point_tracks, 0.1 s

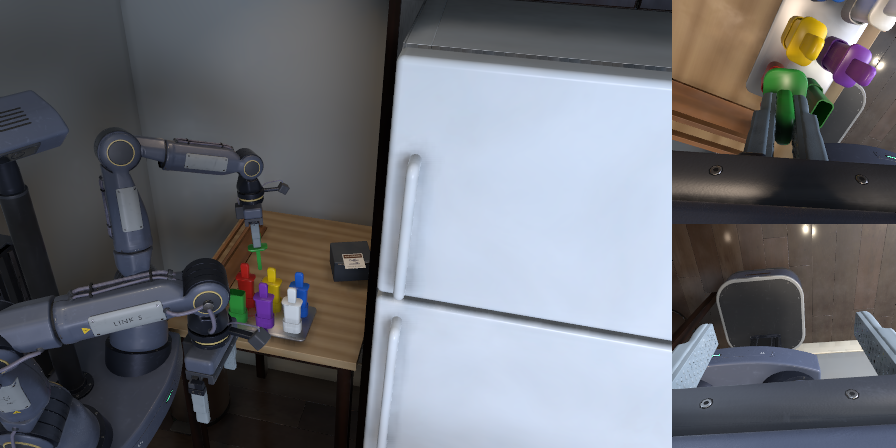R -205 283 996, -3 84 54, -21 52 -83, 110. L -215 46 1567, 5 89 45, 15 44 -89, 11. Base. Camera 1114, 3 -84 -54
0: (210.4, 335.7, 0.932)
1: (230.0, 359.9, 1.050)
2: (201.0, 417.0, 0.943)
10: (250.8, 199.8, 1.512)
11: (255.9, 242.7, 1.553)
12: (255.6, 237.3, 1.580)
base: (0.000, 0.000, 0.000)

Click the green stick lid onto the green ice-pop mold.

0: (210.3, 335.7, 0.932)
1: (230.0, 359.8, 1.050)
2: (201.0, 416.9, 0.943)
10: (241.3, 210.7, 1.469)
11: (244.1, 253.2, 1.517)
12: (245.9, 247.9, 1.540)
